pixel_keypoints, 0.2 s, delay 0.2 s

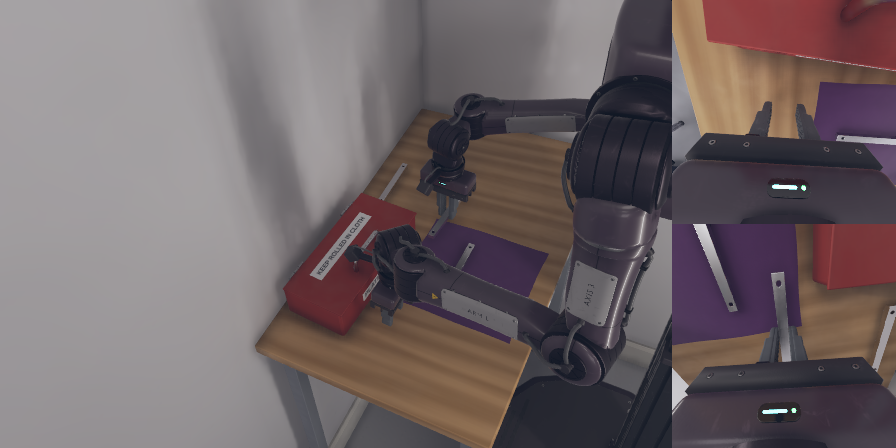R 249 -29 1476, 11 67 73, -82 -35 45, 14. L 112 173 1309, 2 64 77, 50 -67 55, 34. Base. Camera 1130, -11 -68 -73

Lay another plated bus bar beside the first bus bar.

R619476449622536454614532450 L558576500 B500500500
